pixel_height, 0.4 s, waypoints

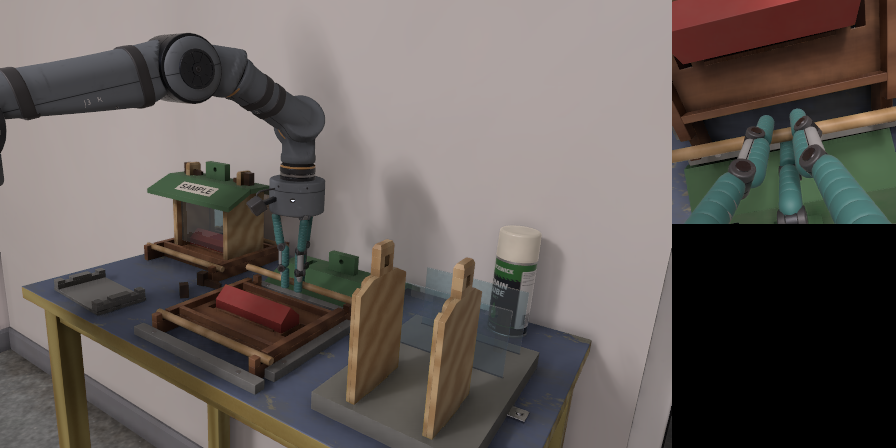R -62 354 896, 0 100 1, -100 0 9, 20. Base. Camera 385, 1 26 97, 100 -5 0

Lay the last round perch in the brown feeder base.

R293287018500500500490 B500500500
